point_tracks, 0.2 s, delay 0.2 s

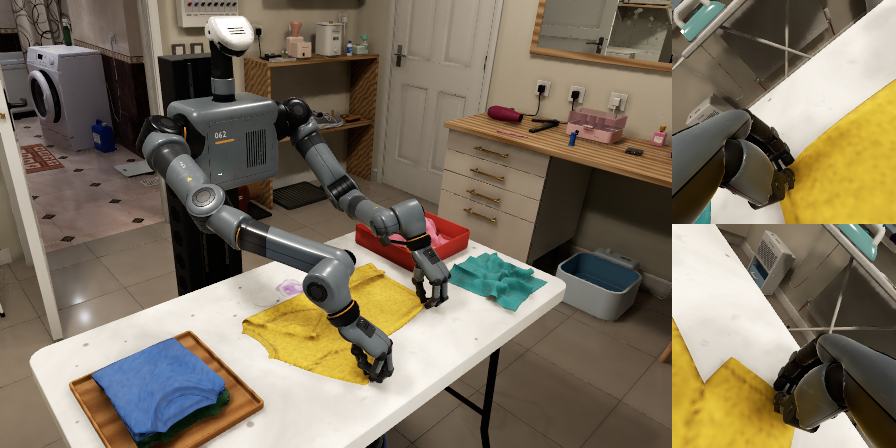R 68 303 1043, -8 89 44, 93 23 -29, 0, tips 18 44 119, 25 60 123, 6 59 122, -13 40 59. L 227 194 1284, -7 88 46, -68 -38 62, 1, tips 18 -43 120, 25 -60 123, 6 -59 122, -13 -40 60. Base. Camera 735, 4 -90 -43
0: (374.3, 323.1, 0.990)
1: (363.2, 368.5, 1.046)
2: (372.4, 371.5, 1.041)
3: (0.018, 0.044, 0.119)
4: (0.025, 0.060, 0.123)
5: (0.006, 0.059, 0.122)
6: (-0.013, 0.040, 0.059)
10: (432.1, 259.0, 1.229)
11: (421.3, 297.5, 1.290)
12: (427.8, 301.4, 1.277)
13: (0.018, -0.043, 0.120)
14: (0.025, -0.060, 0.123)
15: (0.006, -0.059, 0.122)
16: (-0.013, -0.040, 0.060)
base: (0.000, 0.000, 0.000)

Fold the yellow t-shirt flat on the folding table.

0: (372.4, 324.4, 0.993)
1: (361.0, 369.4, 1.050)
2: (370.2, 372.5, 1.044)
3: (0.018, 0.048, 0.119)
4: (0.025, 0.056, 0.122)
5: (0.006, 0.056, 0.122)
6: (-0.013, 0.041, 0.057)
10: (431.0, 259.6, 1.232)
11: (420.2, 297.8, 1.294)
12: (426.4, 301.5, 1.282)
13: (0.018, -0.048, 0.118)
14: (0.025, -0.055, 0.122)
15: (0.006, -0.054, 0.121)
16: (-0.013, -0.041, 0.058)
